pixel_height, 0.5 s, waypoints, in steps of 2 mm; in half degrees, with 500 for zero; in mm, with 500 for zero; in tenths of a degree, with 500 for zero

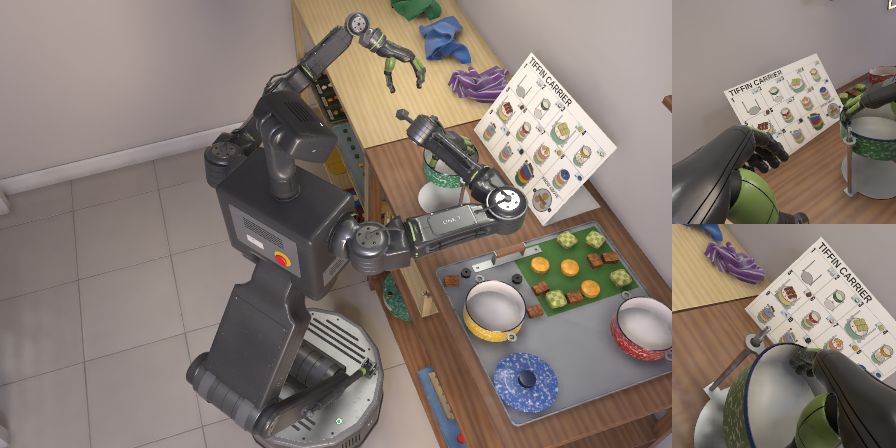R 257 1306 1198, 3 100 -1, 80 -2 60, 96, tips 13 -9 121, 21 116 117, 5 112 120, -12 117 115, -27 112 97. L 158 1218 1416, 18 89 -42, -98 19 -2, 60, tips 15 -9 125, 21 -85 125, 4 -84 125, -12 -85 122, -27 -87 109. Base. Camera 2286, -3 80 60, 100 4 0

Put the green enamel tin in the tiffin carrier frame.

R441179452500500500500t502486495i500501500m500506498r500502499l498504497 L405085534t500500500i500500500m500500500r500500500l500500500 B500500500
